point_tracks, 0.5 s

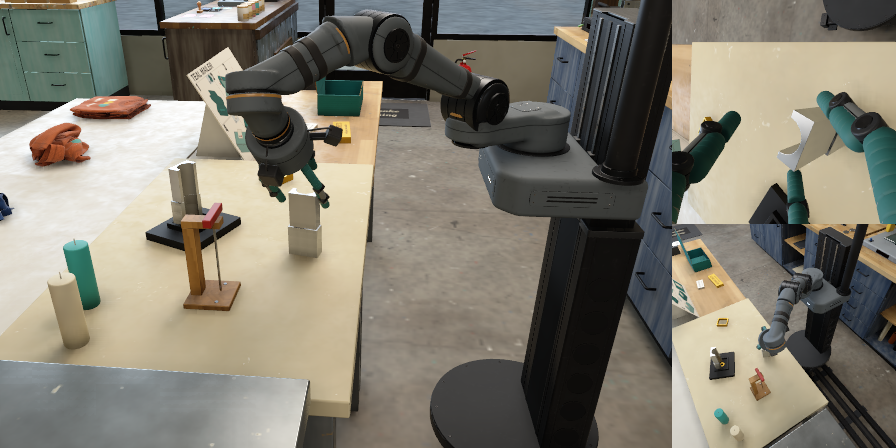R -57 -68 1090, 20 40 90, 71 57 -41, 85. Base. Camera 566, 0 -89 -45
0: (287.2, 155.0, 0.983)
1: (286.1, 171.9, 1.112)
2: (324.4, 202.5, 1.068)
base: (0.000, 0.000, 0.000)

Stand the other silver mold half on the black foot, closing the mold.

0: (288.4, 160.6, 0.992)
1: (287.1, 177.4, 1.121)
2: (325.0, 207.7, 1.077)
